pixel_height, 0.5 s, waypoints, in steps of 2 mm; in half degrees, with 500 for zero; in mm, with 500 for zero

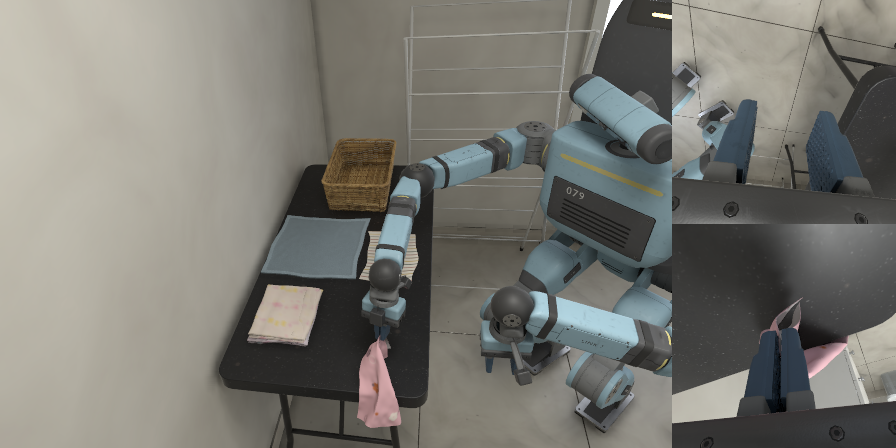R 33 944 796, -7 99 -13, 89 0 -46, 2. L 273 871 631, 0 100 0, -99 0 17, 41. Camera 1783, -5 60 80, 100 9 0

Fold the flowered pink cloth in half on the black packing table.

R384310416511493494501 L500362456
